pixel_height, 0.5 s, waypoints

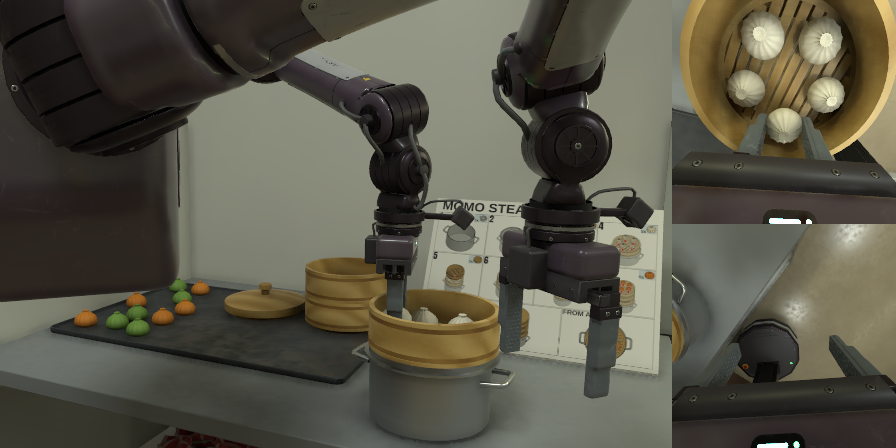R 212 218 573, 0 100 0, 38 0 -93, 110. L 88 257 835, 0 100 0, -20 0 -98, 41. Base. Camera 400, 0 15 99, 100 -1 0

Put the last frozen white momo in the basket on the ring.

R549359182500500500500 L396325129500500500491
